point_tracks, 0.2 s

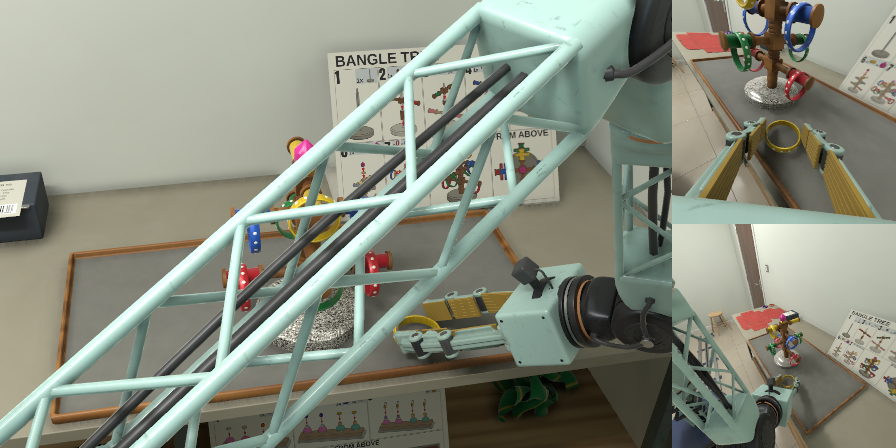R 132 147 1180, -71 15 69, 56 -47 68, 70. Camera 1642, 1 -82 -57
0: (495.0, 318.2, 1.098)
1: (410.0, 341.9, 1.150)
2: (440.1, 307.5, 1.211)

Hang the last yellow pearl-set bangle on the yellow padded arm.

0: (501.7, 293.3, 1.084)
1: (417.6, 318.9, 1.139)
2: (444.8, 289.4, 1.195)
